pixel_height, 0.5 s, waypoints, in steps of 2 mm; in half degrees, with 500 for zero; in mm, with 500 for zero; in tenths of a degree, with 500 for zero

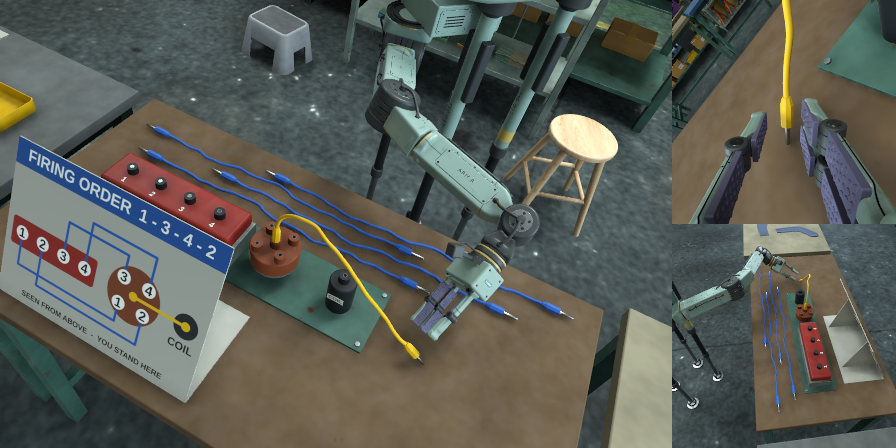R 280 811 468, -62 50 -61, -30 57 77, 32. Base. Camera 1742, 10 76 64, 99 -13 0

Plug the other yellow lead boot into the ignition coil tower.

R412343452503497506500 B500500500
